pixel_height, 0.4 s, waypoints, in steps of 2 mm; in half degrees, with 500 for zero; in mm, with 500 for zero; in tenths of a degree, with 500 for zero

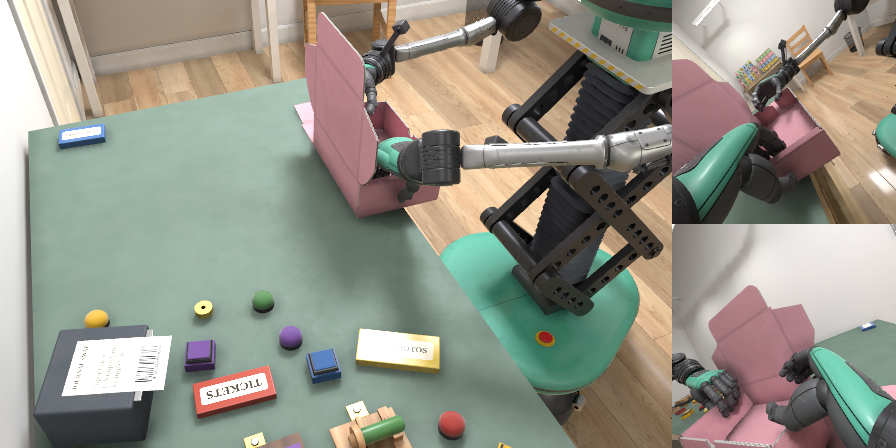R 36 605 977, 12 23 -96, -90 -38 -21, 42, tips 20 21 124, 21 78 126, 4 78 125, -11 81 122, -27 82 109. L 102 634 778, -7 97 22, 32 23 -92, 24, tips 16 -29 124, 21 -68 125, 4 -68 125, -13 -68 121, -27 -69 109. Base. Camera 1482, 0 68 74, 100 0 0

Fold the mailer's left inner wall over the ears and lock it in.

R355111434500500499504t496496500i500500500m500500500r498497500l500499500 L398179433501499499503t500502501i500501500m500498500r500499501l500500500 B500500500
